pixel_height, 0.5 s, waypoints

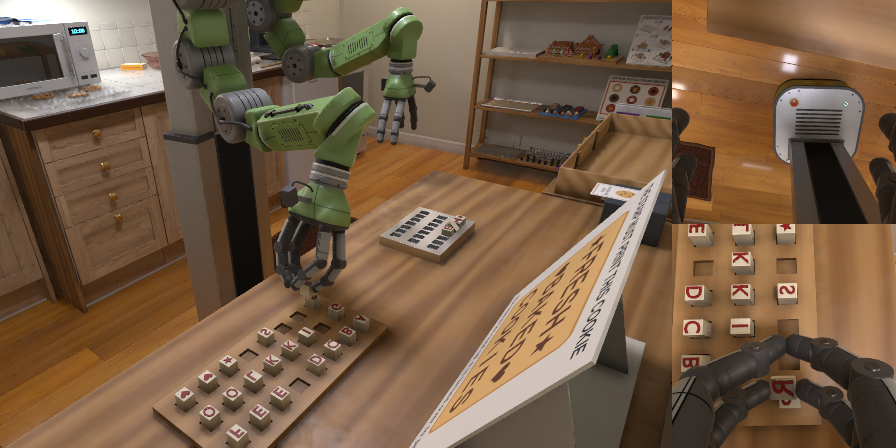R -60 408 607, -28 88 -38, -80 0 60, 0, tips 18 -5 146, 18 8 146, -18 15 146, -18 -17 146. L 158 359 1225, 0 100 0, -46 0 -89, 126, tips 18 74 147, 18 -74 147, -18 -74 147, -18 74 147. Base. Camera 486, -1 46 89, 100 2 0

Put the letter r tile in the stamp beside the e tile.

R385238082500500500500t500503499i500496498m500495498r500506498 L397131127500500500500 B500500500
